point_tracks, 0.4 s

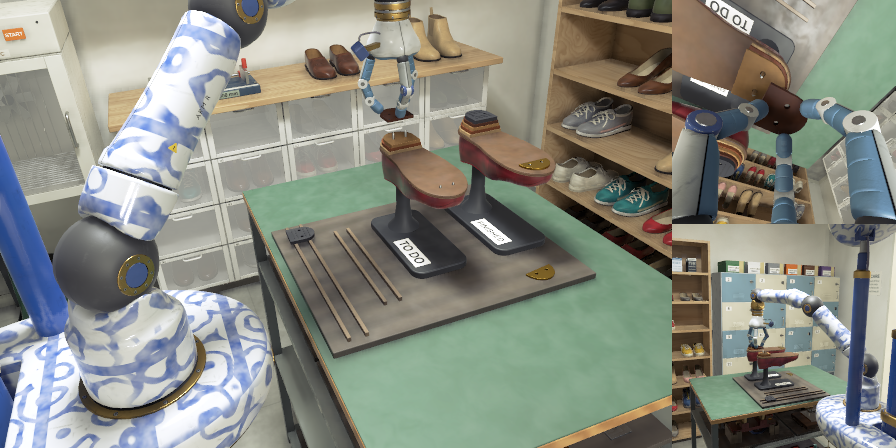R 104 -212 987, 7 86 51, -32 -46 83, 37, tips 0 -26 147, 23 13 147, -23 13 147. Base. Camera 566, -7 -86 -50
0: (391.8, 34.9, 0.926)
1: (399.6, 108.8, 0.963)
2: (386.6, 99.8, 1.010)
3: (0.000, -0.026, 0.147)
4: (0.023, 0.013, 0.147)
5: (-0.023, 0.013, 0.147)
base: (0.000, 0.000, 0.000)

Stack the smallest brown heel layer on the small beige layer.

0: (396.6, 44.9, 0.902)
1: (402.6, 119.0, 0.946)
2: (392.3, 111.7, 0.981)
3: (0.000, -0.017, 0.144)
4: (0.011, 0.006, 0.142)
5: (-0.011, 0.007, 0.142)
